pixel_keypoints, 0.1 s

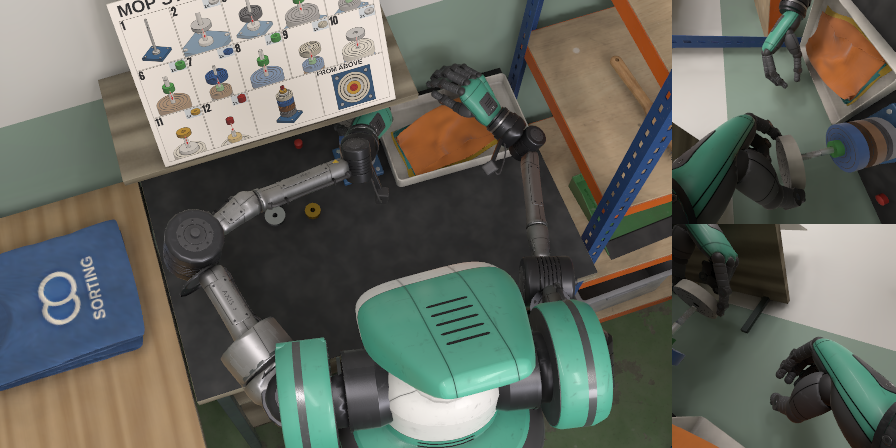R 208 -282 1845, -76 -33 55, -28 -60 -75, 20, tips 15 29 124, 21 64 125, 4 65 125, -12 64 122, -28 67 109. L 41 -214 1745, -44 -28 85, -79 58 -22, 47, tips 15 -5 125, 16 -88 125, 7 -45 63, -10 -43 56, -22 -42 51. Base. Camera 1709, -4 -41 -91

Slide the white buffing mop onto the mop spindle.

R647319500t500500500i500500500m500500500r500500500l500500500 L549357503509351504530330502t501483500i501517499m500501501r500500500l500500500 B500500500
